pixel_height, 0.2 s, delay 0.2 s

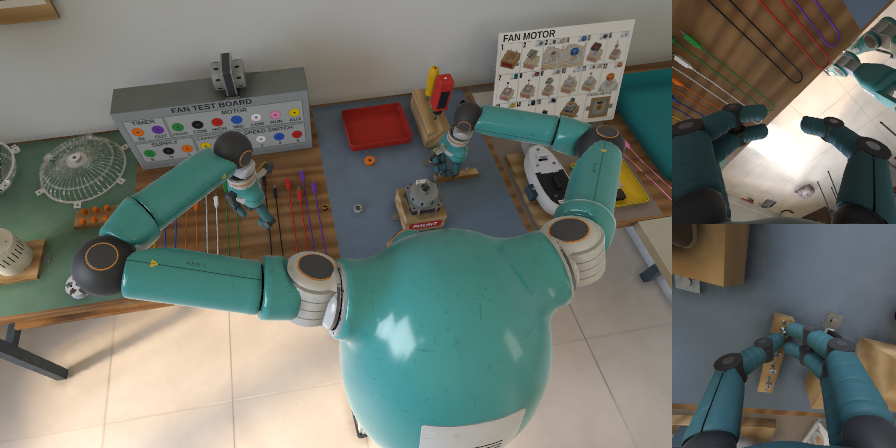R 308 1026 813, -5 100 8, -46 -9 88, 0, tips 0 -9 146, 12 10 147, -12 6 146. L -197 866 547, 1 100 -1, 76 -1 -65, 32, tips 0 25 130, 12 -24 131, -12 -24 131. Base. Camera 1068, -1 85 52, 100 1 0

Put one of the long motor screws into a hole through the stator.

R443165061500501500500t500502499i500496499m500500500 L254217202500500500501t500500500i500500500m500500500 B500500500
